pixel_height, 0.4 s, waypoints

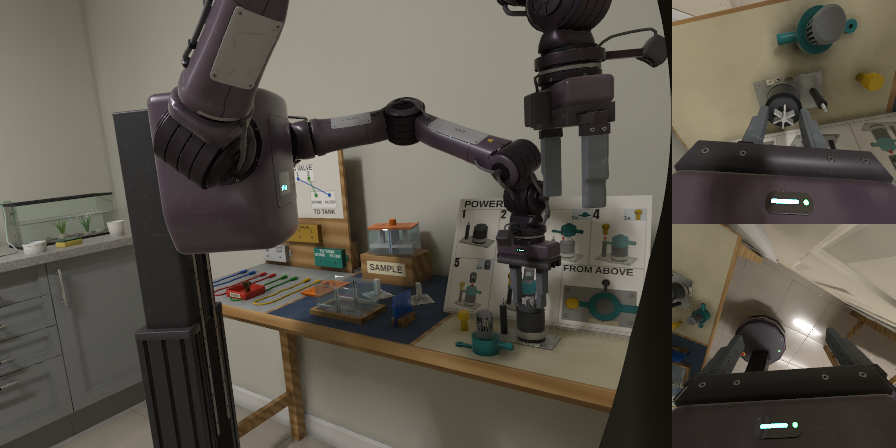R 265 66 524, 0 100 0, -11 0 -99, 110. L 363 324 889, 0 100 0, -59 0 81, 40. Base. Camera 412, -1 15 99, 100 10 0

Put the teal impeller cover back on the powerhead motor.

R570190345500500500500 L529289105499500500500 B500500500
